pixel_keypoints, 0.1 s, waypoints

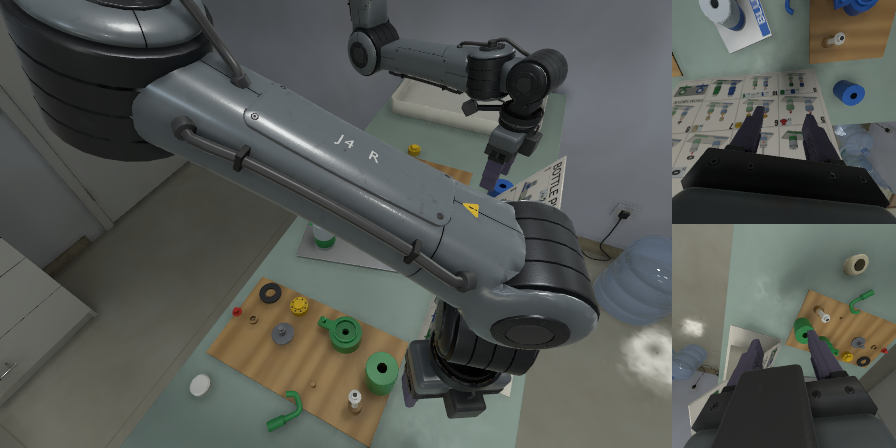R 133 219 445, 4 65 76, -100 6 -1, 64. L 330 -100 705, 4 65 75, 68 -57 46, 54. Base. Camera 724, -4 -65 -76

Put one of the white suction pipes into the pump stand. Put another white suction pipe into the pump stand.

R614715526616762512572754528 L675348526661412517649431530 B500500500
